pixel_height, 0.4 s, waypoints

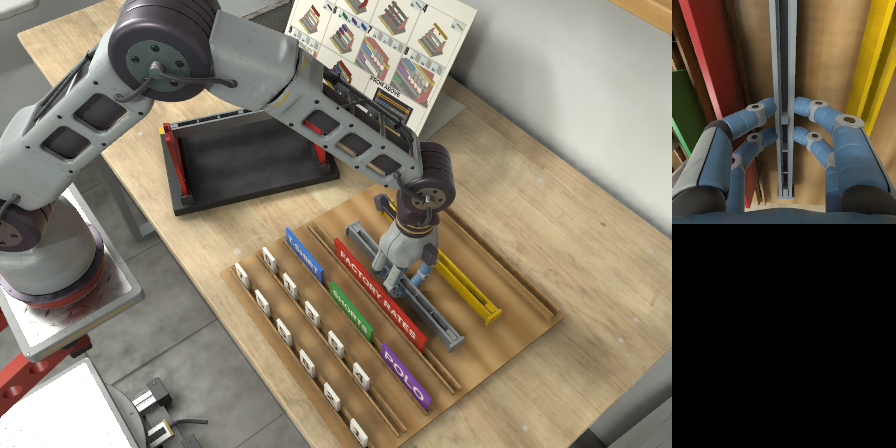R 109 866 528, -5 100 -3, 81 6 58, 14, tips 18 -14 146, 18 16 146, -18 15 146, -18 -14 146. Base. Camera 900, 0 80 60, 100 0 0

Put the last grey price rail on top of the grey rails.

R400271053499503499486t500523488i500466481m500466481r500532482 B500500500
